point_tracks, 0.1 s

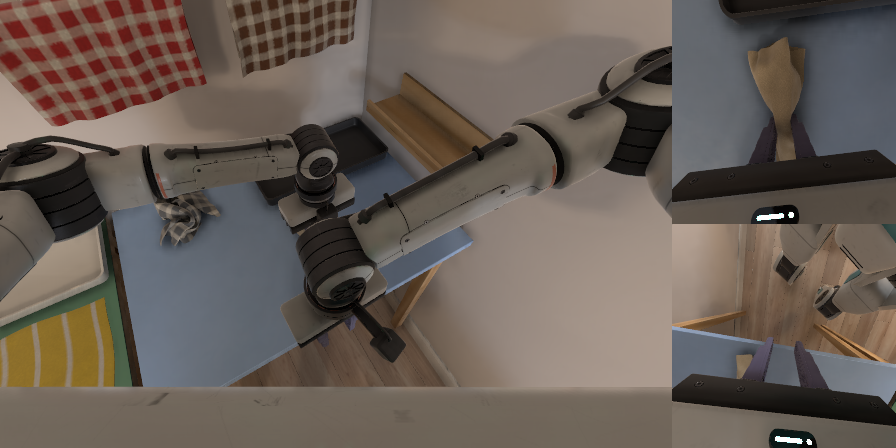R 0 176 495, 0 56 83, -85 44 -29, 40. L -32 41 643, 0 56 83, 85 -44 29, 24. Base. Head 0 56. Camera 575, 0 -56 -83
0: (334.4, 305.1, 0.396)
1: (349.8, 319.2, 0.504)
2: (319.3, 338.5, 0.487)
10: (317.3, 208.8, 0.543)
11: (329.0, 237.5, 0.649)
12: (311.4, 246.7, 0.636)
base: (0.000, 0.000, 0.000)
head: (0.000, 0.976)

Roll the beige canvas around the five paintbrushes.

0: (334.3, 304.9, 0.396)
1: (349.8, 319.1, 0.504)
2: (319.3, 338.5, 0.487)
10: (317.2, 206.8, 0.539)
11: (328.8, 236.2, 0.645)
12: (311.5, 245.2, 0.632)
